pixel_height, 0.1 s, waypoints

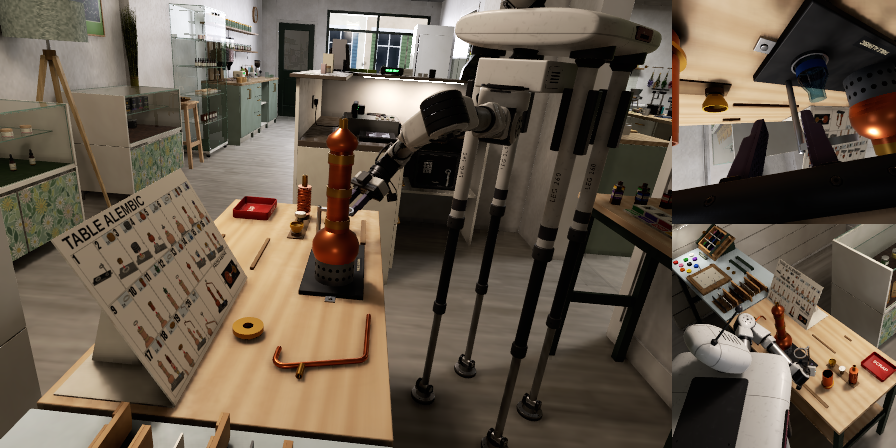R 59 398 1191, -63 63 -45, 58 0 -81, 36. Base. Camera 511, 2 35 94, 100 -6 0

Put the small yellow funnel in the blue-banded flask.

R340202126507500490471 B500500500
